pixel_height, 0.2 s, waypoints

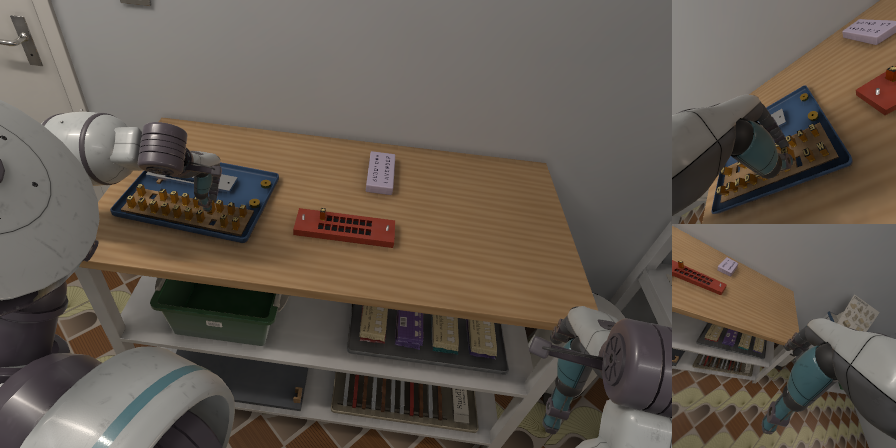R 355 593 328, 0 100 0, 43 0 90, 119, tips 21 -13 152, 30 130 154, 6 130 155. L -257 745 840, 0 100 0, -13 0 -99, 1, tips 21 -43 153, 24 -73 155, 9 -54 80. Base. Camera 831, 4 69 72, 100 -6 0

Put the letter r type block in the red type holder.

R559375237t500500500 L219194104501499500499t502484495i503516494m500499499 B500500500
